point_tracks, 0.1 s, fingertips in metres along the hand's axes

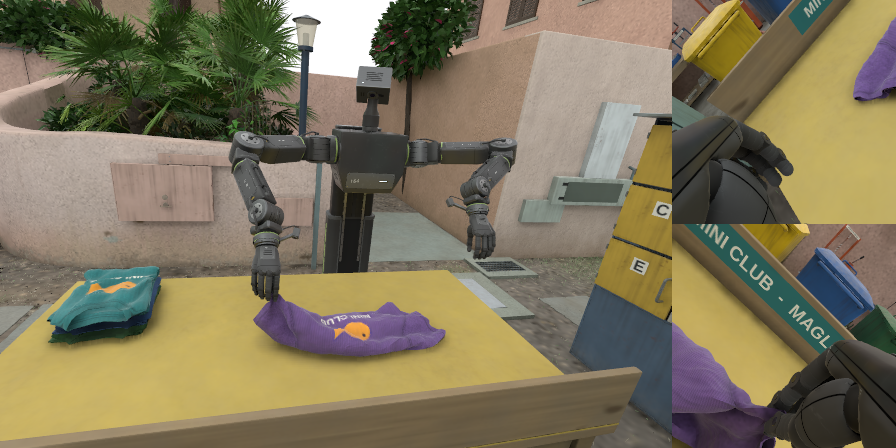R -150 169 772, -4 98 19, 22 20 -95, 0, tips 13 36 104, 18 45 106, 3 40 106, -11 38 102, -23 39 92. L 421 87 1001, -7 94 32, -3 -33 94, 40, tips 12 -13 104, 18 -65 105, 4 -65 105, -11 -66 102, -24 -67 92. Base. Camera 1329, 7 -94 -32
0: (271.7, 245.5, 0.749)
1: (271.3, 292.9, 0.781)
2: (271.6, 296.3, 0.762)
3 thumb: (0.013, 0.036, 0.104)
4 index: (0.018, 0.045, 0.106)
5 middle: (0.003, 0.040, 0.106)
6 ring: (-0.011, 0.038, 0.102)
7 little: (-0.023, 0.039, 0.092)
10: (480.4, 214.0, 0.962)
11: (467.9, 247.3, 1.029)
12: (476.3, 255.3, 0.973)
13 thumb: (0.012, -0.013, 0.104)
14 index: (0.018, -0.065, 0.105)
15 middle: (0.004, -0.065, 0.105)
16 ring: (-0.011, -0.066, 0.102)
17 little: (-0.024, -0.067, 0.092)
base: (0.000, 0.000, 0.000)

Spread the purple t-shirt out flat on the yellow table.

0: (259.0, 259.2, 0.750)
1: (258.9, 305.3, 0.785)
2: (258.9, 309.2, 0.766)
3 thumb: (0.018, 0.072, 0.083)
4 index: (0.016, 0.023, 0.094)
5 middle: (0.005, 0.028, 0.099)
7 little: (-0.023, 0.040, 0.092)
10: (480.5, 214.0, 0.962)
11: (467.9, 247.3, 1.029)
12: (476.3, 255.3, 0.973)
14 index: (0.018, -0.066, 0.105)
